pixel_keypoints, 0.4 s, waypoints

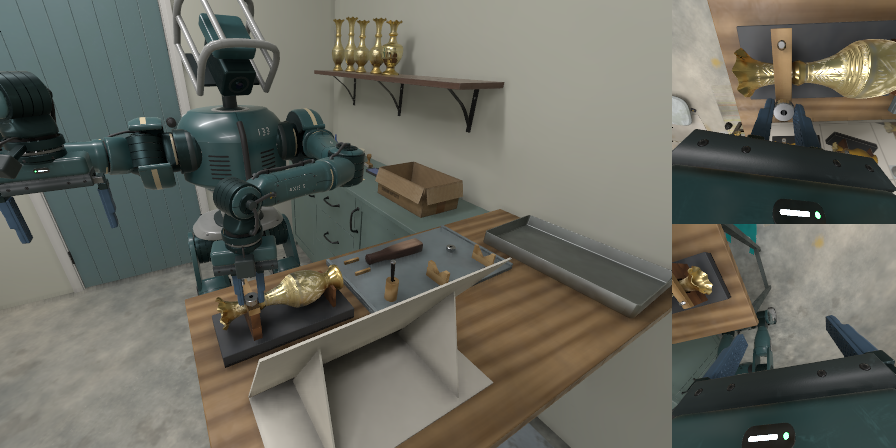R -452 5 538, -2 89 46, -88 21 -42, 110. L -166 142 619, -2 88 47, 97 -9 22, 27. Base. Camera 1379, 2 -89 -46

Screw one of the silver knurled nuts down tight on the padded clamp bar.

R207400499 L408529498419610484412604514 B500500500
